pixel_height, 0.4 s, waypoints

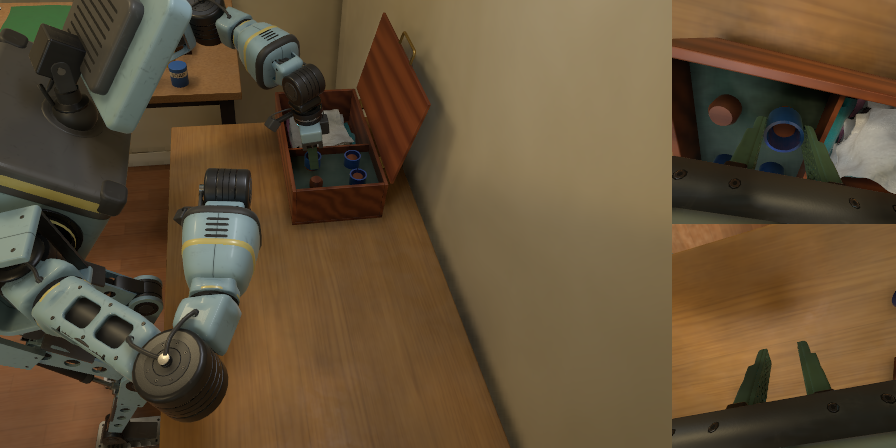R -132 819 610, 0 100 0, -17 0 98, 32. L 4 848 973, 13 99 2, -16 0 99, 40. Base. Camera 959, 5 74 67, 100 -7 0

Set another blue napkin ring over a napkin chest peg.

R236266139 L312159103500500500496 B500500500
